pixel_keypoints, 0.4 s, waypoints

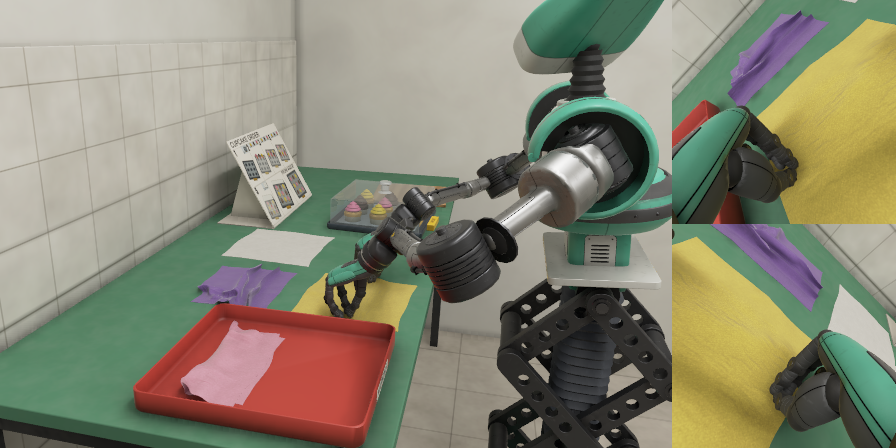R 82 132 1476, -4 95 30, -98 -10 17, 0, tips 13 38 121, 21 44 123, 5 48 121, -12 47 121, -27 86 110. L 21 186 1297, -3 94 33, 91 16 -38, 0, tips 13 -36 124, 21 -46 124, 4 -55 125, -13 -47 122, -28 -49 110. Base. Camera 585, 2 -95 -30

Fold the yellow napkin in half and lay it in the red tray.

R535506499t502502504i501503501m499500504l500494500 L511547499513626499504623499t502493500i500500501m500503500r500500500l500500500 B500500500
